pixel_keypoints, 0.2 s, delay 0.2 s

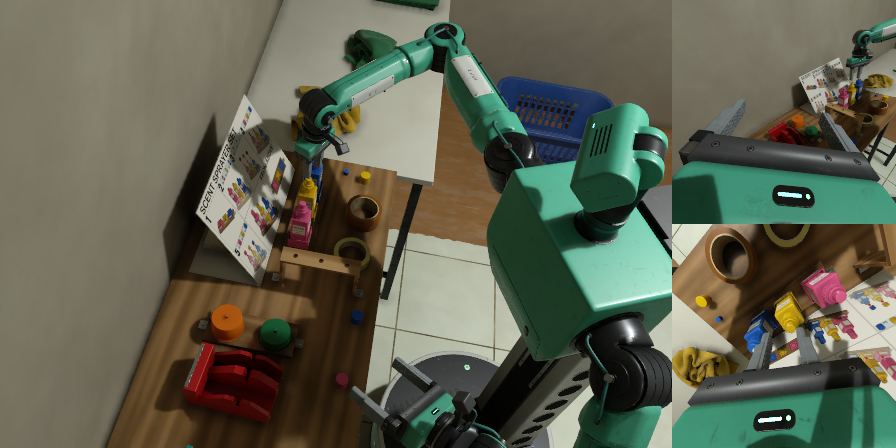R -61 -145 1646, -9 61 79, -57 62 -54, 36. L 72 258 1052, -72 -51 47, 64 -24 73, 110. Camera 1426, 9 -60 -79

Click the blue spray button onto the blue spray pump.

R488349510494395506474403514 L599801500
